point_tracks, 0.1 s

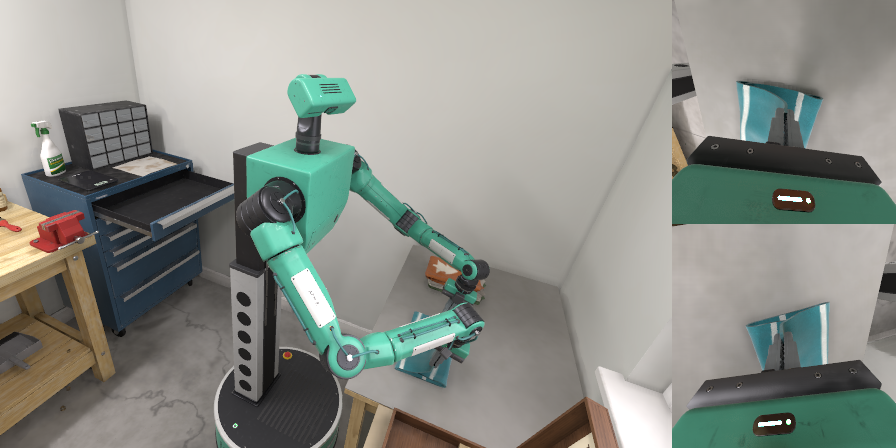R 306 430 1103, -28 79 55, -87 -45 20, 3. L 413 325 1323, -32 81 50, 86 46 -20, 3. Base. Camera 1740, 10 -88 -47
0: (451.2, 338.0, 1.037)
1: (436.9, 363.4, 1.101)
2: (430.1, 359.5, 1.105)
10: (461.6, 287.2, 1.263)
11: (448.6, 311.8, 1.321)
12: (442.9, 308.7, 1.326)
base: (0.000, 0.000, 0.000)

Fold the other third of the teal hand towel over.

0: (456.8, 344.1, 1.038)
1: (438.6, 367.4, 1.104)
2: (432.8, 363.6, 1.107)
10: (465.9, 292.5, 1.264)
11: (449.7, 315.3, 1.325)
12: (445.0, 312.2, 1.328)
